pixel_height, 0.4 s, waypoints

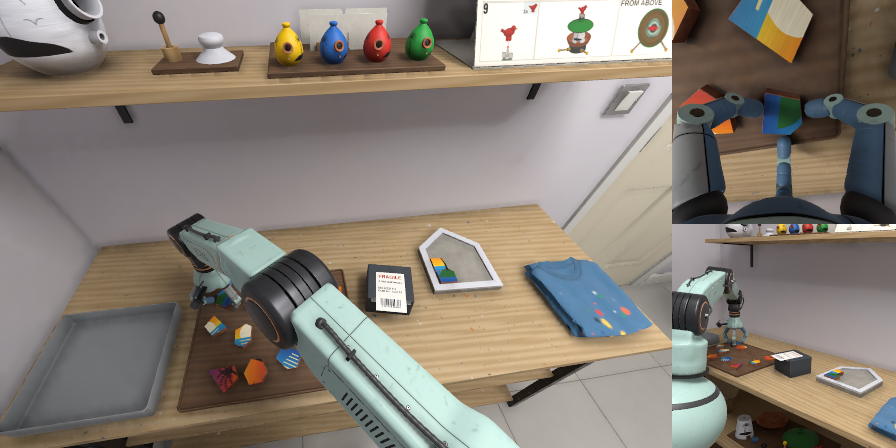R -310 701 414, 0 100 -1, -82 1 57, 51, tips 0 -33 134, 29 17 134, -29 17 134. Base. Head -8 45. Camera 717, 0 71 71, 100 0 0

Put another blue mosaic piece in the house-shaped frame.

R225297010500500500501t500500500i500500501m500500500 B500500500
